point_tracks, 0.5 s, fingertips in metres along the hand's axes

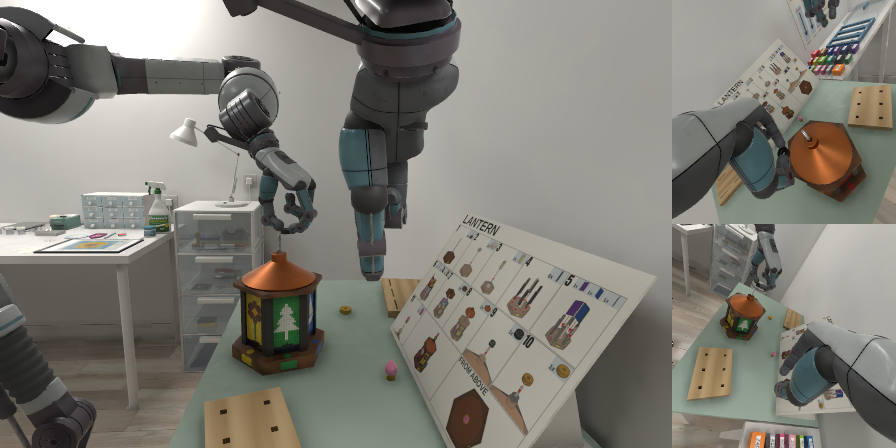R 36 27 339, -2 98 18, 19 -17 97, 3, tips 22 41 153, 24 75 155, 9 54 93. L -94 16 715, -2 98 18, -90 -10 42, 6, tips 24 -38 133, 27 -73 135, 9 -56 78. Base. Camera 371, 2 -98 -18
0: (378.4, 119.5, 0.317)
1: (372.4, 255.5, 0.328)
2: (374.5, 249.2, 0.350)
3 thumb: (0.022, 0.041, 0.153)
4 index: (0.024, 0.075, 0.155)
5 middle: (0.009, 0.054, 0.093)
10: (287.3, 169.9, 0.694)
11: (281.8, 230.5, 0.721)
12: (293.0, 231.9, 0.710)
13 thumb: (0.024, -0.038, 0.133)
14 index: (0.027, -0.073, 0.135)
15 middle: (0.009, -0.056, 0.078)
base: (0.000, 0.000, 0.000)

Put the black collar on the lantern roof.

0: (378.8, 117.9, 0.317)
1: (373.0, 254.1, 0.327)
2: (375.2, 247.8, 0.350)
3 thumb: (0.021, 0.040, 0.153)
4 index: (0.024, 0.076, 0.155)
10: (279.6, 158.7, 0.643)
11: (275.0, 224.6, 0.668)
12: (284.1, 225.8, 0.659)
13 thumb: (0.024, -0.042, 0.131)
14 index: (0.028, -0.070, 0.134)
15 middle: (0.009, -0.055, 0.079)
